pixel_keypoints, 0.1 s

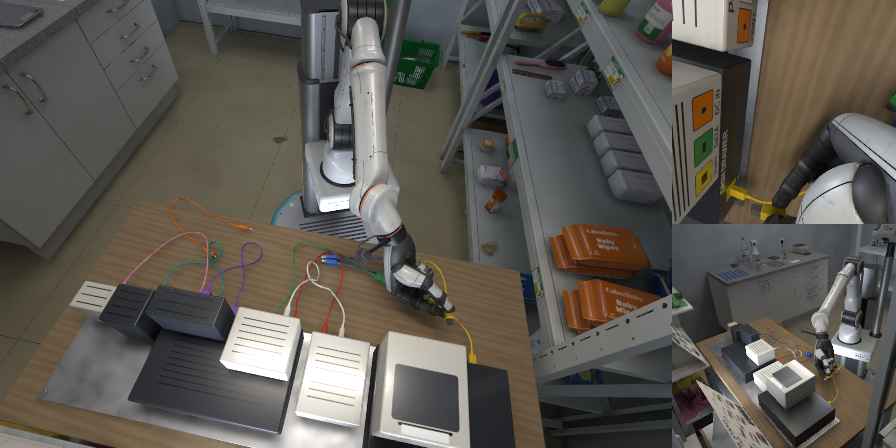R 240 189 743, 79 59 -19, -21 55 81, 0, tips 21 53 176, 23 80 178, 9 64 89, -14 61 80, -31 60 72. Base. Camera 810, 5 -57 -82

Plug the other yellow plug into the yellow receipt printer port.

R555578500601627487598631488t501514496i503484494m500499500r500500500l500500500 B500500500
